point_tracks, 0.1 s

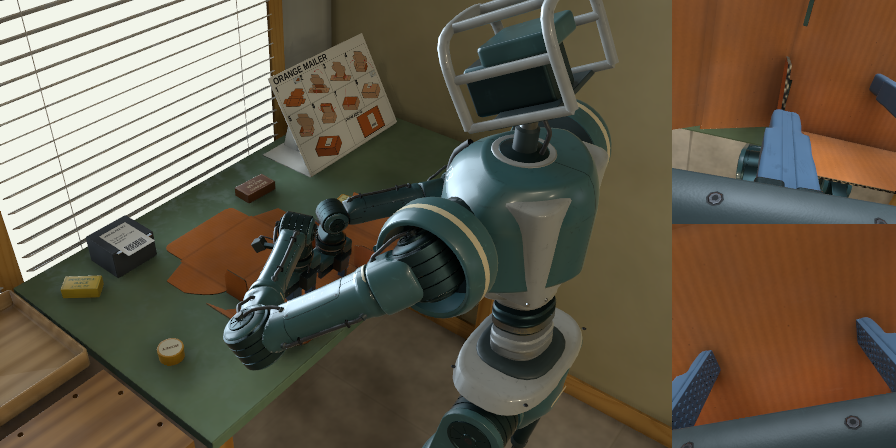R -22 143 1736, -7 77 64, 62 -47 63, 109. L -90 169 1573, -7 77 64, 62 -47 63, 0. Base. Camera 1165, 0 -80 -60
0: (328.9, 245.6, 1.660)
1: (307.9, 298.7, 1.695)
2: (342.5, 269.9, 1.777)
10: (294.6, 261.3, 1.497)
11: (295.4, 300.4, 1.580)
12: (289.3, 305.4, 1.567)
base: (0.000, 0.000, 0.000)

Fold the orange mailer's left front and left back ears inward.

0: (329.7, 250.8, 1.668)
1: (309.9, 303.8, 1.705)
2: (344.0, 273.8, 1.786)
10: (305.8, 263.7, 1.474)
11: (304.8, 302.2, 1.559)
12: (298.2, 307.7, 1.545)
